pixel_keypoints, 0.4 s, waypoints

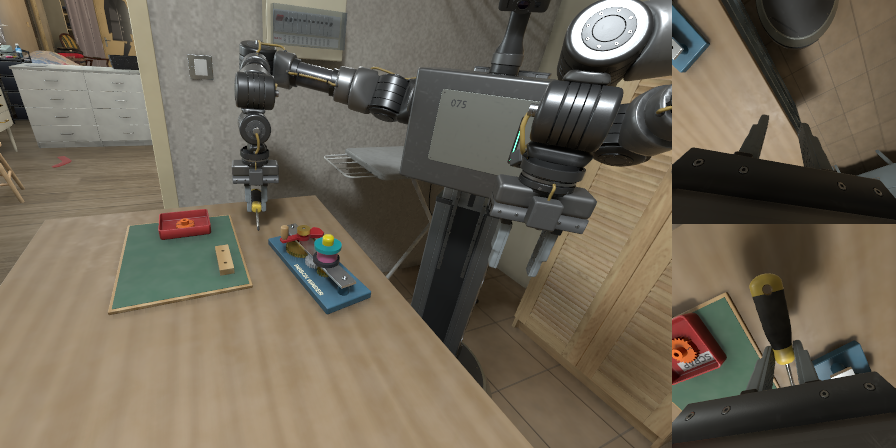R -210 -47 877, -9 87 48, 97 -4 25, 26. L 261 56 486, -8 88 47, 95 22 -24, 42. Base. Camera 462, 8 -88 -47

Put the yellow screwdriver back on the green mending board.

R419407501416471504424472497 L706441501698563500653547501 B500500576
